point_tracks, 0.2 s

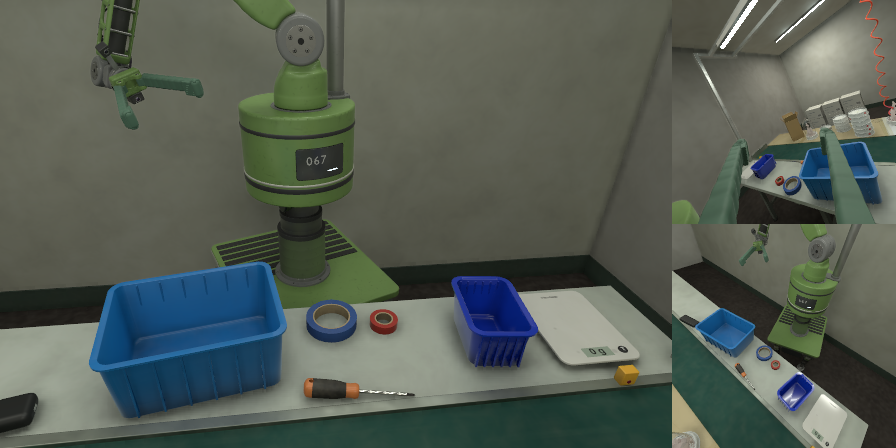R -371 -262 929, 69 41 -60, -71 55 -44, 140. Camera 1407, 1 -88 -48
0: (141.0, 89.7, 1.001)
1: (195.5, 87.2, 0.964)
2: (129.9, 118.3, 0.894)

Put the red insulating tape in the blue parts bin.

0: (152.1, 99.5, 0.999)
1: (200.0, 102.2, 0.956)
2: (151.5, 125.9, 0.902)
